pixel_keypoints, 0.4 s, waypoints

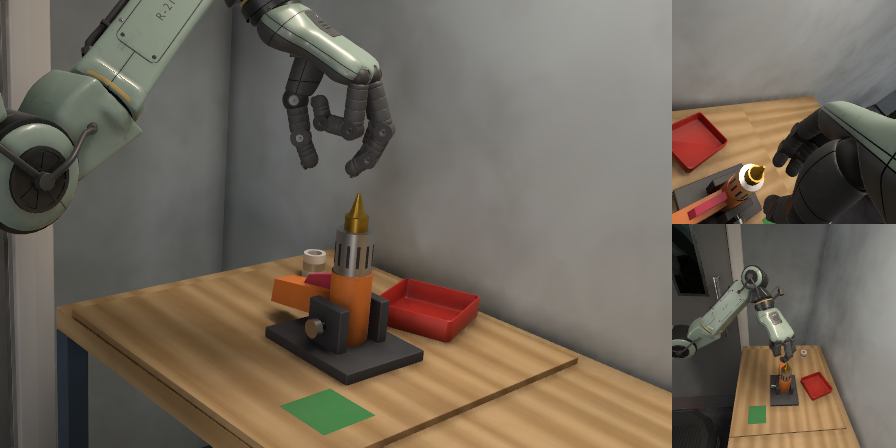R -3 -74 969, -5 96 28, 96 12 -24, 34, tips 19 30 148, 31 83 150, 8 83 150, -14 49 80. Camera 450, 8 -96 -29

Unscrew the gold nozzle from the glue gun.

R536237510503394513552406506t500500500i500500500m500500500r500500499
